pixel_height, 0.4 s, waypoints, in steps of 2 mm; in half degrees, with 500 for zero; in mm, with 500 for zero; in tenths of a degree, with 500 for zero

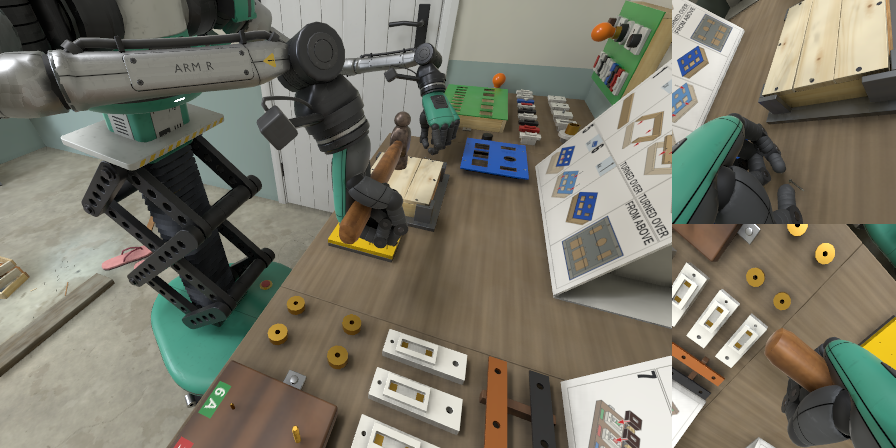R 88 247 283, 85 43 -31, -41 90 14, 0, tips 19 65 97, 20 42 63, 6 42 64, -11 38 61, -21 34 59. L 229 366 748, 0 100 0, -22 0 98, 5, tips 18 -33 106, 18 -61 108, 6 -44 74, -10 -40 66, -21 -39 60. Base. Camera 1185, -1 62 78, 100 2 0

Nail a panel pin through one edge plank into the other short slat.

R413236469503500500500t506516475i499499498m501500499r499502496l501501493 L428151410500553500501t500501500i500500500m500500500r500500500l500500500 B500500500
